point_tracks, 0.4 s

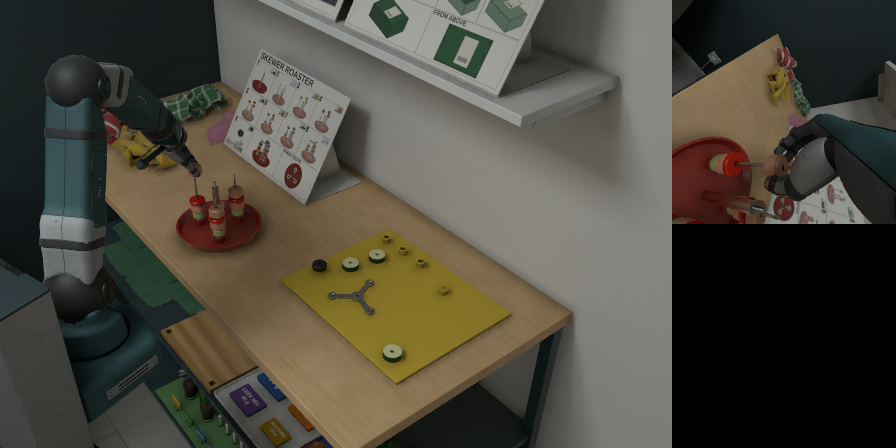R -343 -135 1783, 43 62 66, -40 -53 75, 28, tips 15 24 124, 24 67 125, 7 68 125. Base. Camera 1081, 0 -82 -57
0: (162.4, 131.6, 1.704)
1: (194.3, 171.3, 1.765)
2: (189.3, 161.8, 1.801)
3: (0.015, 0.024, 0.124)
4: (0.024, 0.067, 0.125)
5: (0.007, 0.068, 0.125)
base: (0.000, 0.000, 0.000)

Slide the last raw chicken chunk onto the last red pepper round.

0: (161.6, 133.4, 1.707)
1: (192.7, 171.4, 1.773)
2: (189.2, 164.9, 1.798)
3: (0.015, 0.031, 0.123)
4: (0.023, 0.064, 0.125)
5: (0.007, 0.066, 0.124)
